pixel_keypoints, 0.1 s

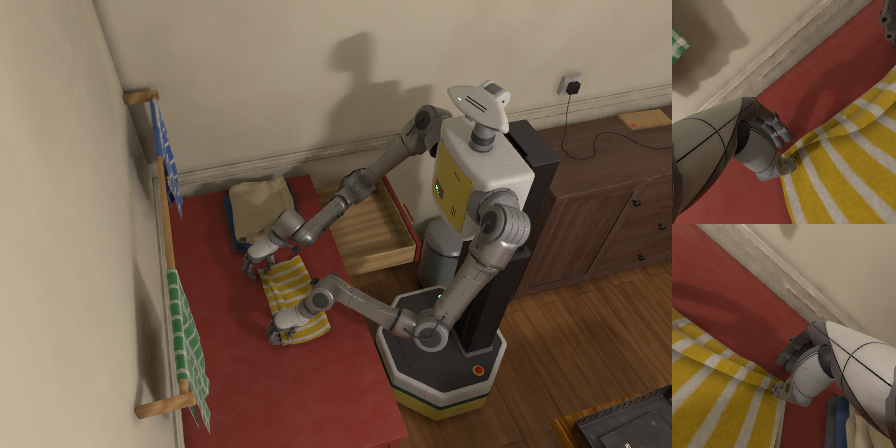R -268 171 1872, -11 71 70, -91 21 -36, 28, tips 15 29 134, 25 72 135, 7 73 135, -11 73 131. L -167 351 1710, -12 70 71, 96 -10 25, 26, tips 15 -30 134, 25 -72 135, 7 -72 135, -11 -72 131. Base. Camera 2328, 0 -68 -74

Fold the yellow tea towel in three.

R421537499427570499411575496t499495500i500505500m500505500r500505500 L445631498451662498434665496t499505500i500495500m500495500r500495500
